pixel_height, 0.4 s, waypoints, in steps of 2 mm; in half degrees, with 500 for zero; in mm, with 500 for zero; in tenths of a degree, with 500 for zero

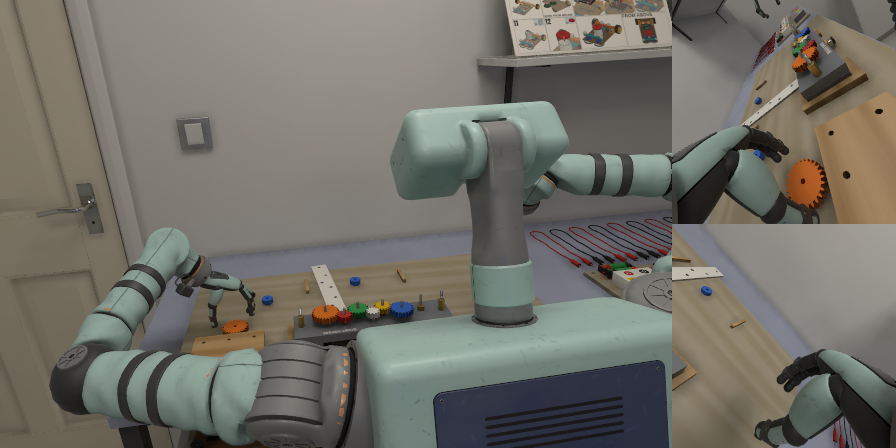R 307 393 849, 0 100 0, -13 0 99, 46, tips 13 10 105, 20 69 105, 6 69 106. L -247 507 820, 1 100 0, -84 1 -55, 65, tips 13 0 104, 20 -78 106, 5 -78 105. Base. Camera 1382, -2 36 93, 100 6 0

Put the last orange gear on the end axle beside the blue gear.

R496246495500501500501t500500500i500500500m500500500 L232315437500500501501t500500500i500500500m500500500 B500500500
